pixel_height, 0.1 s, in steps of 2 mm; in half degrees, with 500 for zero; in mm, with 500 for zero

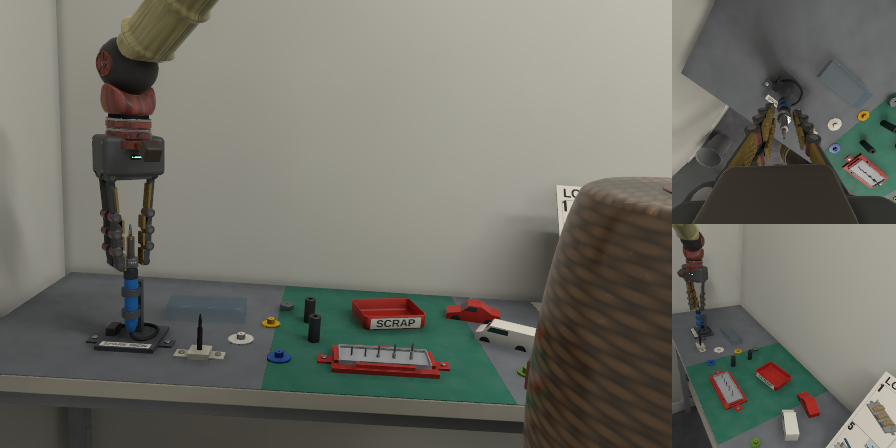R -298 249 828, 0 100 0, 73 0 68, 30. Camera 1197, 2 21 98, 100 -7 0

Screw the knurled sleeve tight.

R129252473500447501480
